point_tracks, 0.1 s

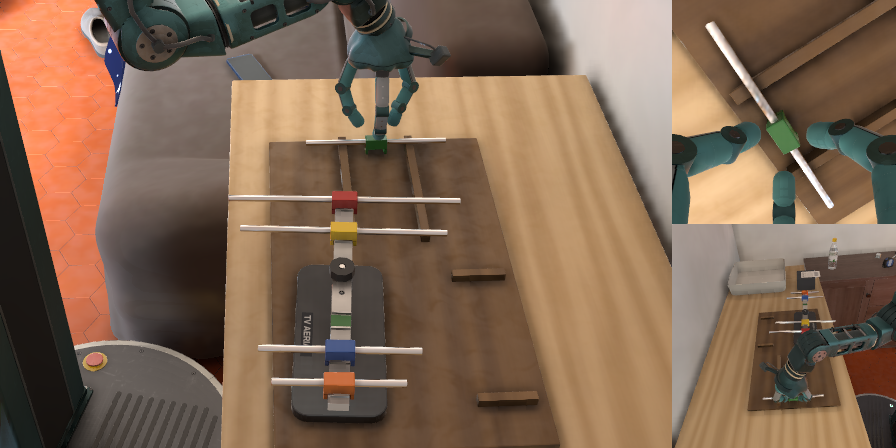R 61 -152 1428, -2 85 52, -83 27 -48, 41, tips 0 -29 152, 25 14 152, -25 15 153. Camera 916, 2 -73 -68
0: (379.3, 43.2, 1.366)
1: (392.7, 115.8, 1.443)
2: (358.9, 125.1, 1.413)
3: (0.000, -0.029, 0.152)
4: (0.025, 0.014, 0.152)
5: (-0.025, 0.015, 0.153)

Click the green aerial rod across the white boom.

0: (379.5, 50.1, 1.374)
1: (392.9, 121.7, 1.451)
2: (359.3, 131.3, 1.422)
